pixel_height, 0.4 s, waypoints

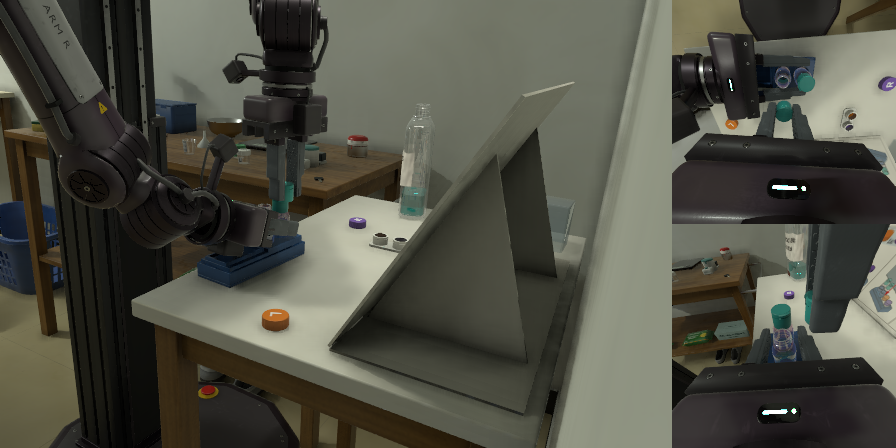R -72 241 719, 54 30 79, 83 0 -56, 38. L -58 177 679, 0 100 0, 61 0 79, 22. Base. Camera 289, 2 31 95, 100 -5 0

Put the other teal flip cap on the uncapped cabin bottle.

R264223055500500500500 L284188112500500500478 B500500500
